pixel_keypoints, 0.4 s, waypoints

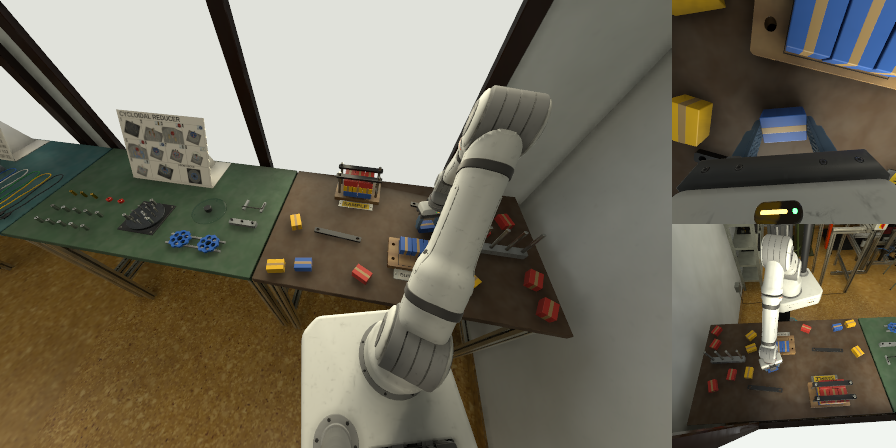R 362 4 898, 0 61 80, -99 10 -8, 59. Base. Camera 741, 0 -61 -79

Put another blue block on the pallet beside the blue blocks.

R601465476598495478582497479 B500500500
